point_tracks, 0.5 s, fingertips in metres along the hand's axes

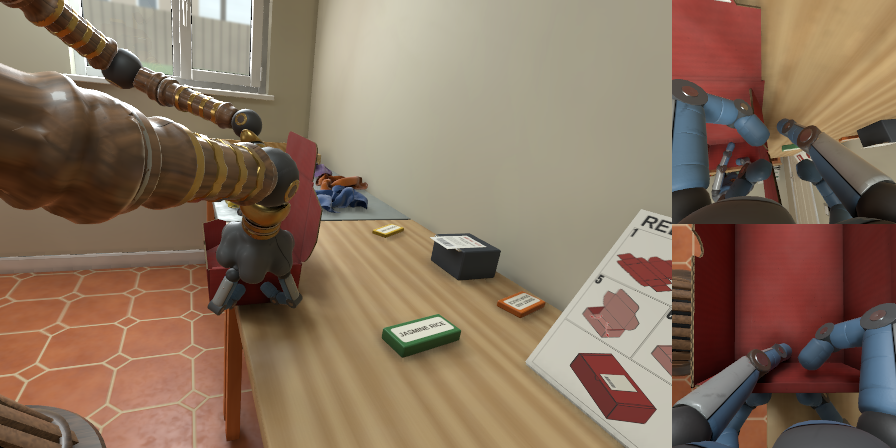R -164 124 722, -26 67 70, 84 52 -19, 13, tips 0 1 178, 34 0 132, 0 34 132, -34 0 132. L -153 -10 994, 32 93 -17, 32 7 95, 15, tips 0 0 179, 34 0 132, 0 -34 132, -34 0 132. Base. Camera 380, 10 -94 -31
0: (255.7, 249.0, 0.638)
1: (241.8, 283.3, 0.725)
2: (255.8, 293.0, 0.719)
3 thumb: (0.000, 0.001, 0.178)
4 index: (0.034, 0.000, 0.132)
5 middle: (0.000, 0.034, 0.132)
6 ring: (-0.034, 0.000, 0.132)
10: (263.3, 177.2, 1.015)
11: (279.7, 219.5, 1.011)
12: (273.5, 218.5, 0.978)
13 thumb: (0.000, 0.000, 0.179)
14 index: (0.034, 0.000, 0.132)
15 middle: (0.000, -0.034, 0.132)
16 ring: (-0.034, 0.000, 0.132)
base: (0.000, 0.000, 0.000)

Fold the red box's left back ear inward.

0: (254.3, 252.7, 0.642)
1: (238.2, 284.9, 0.730)
2: (256.6, 297.6, 0.722)
3 thumb: (0.000, -0.011, 0.183)
4 index: (0.035, 0.000, 0.132)
6 ring: (-0.034, -0.001, 0.132)
10: (240.4, 177.1, 0.983)
11: (257.6, 220.6, 0.980)
12: (258.0, 216.8, 0.947)
15 middle: (0.000, -0.034, 0.133)
base: (0.000, 0.000, 0.001)
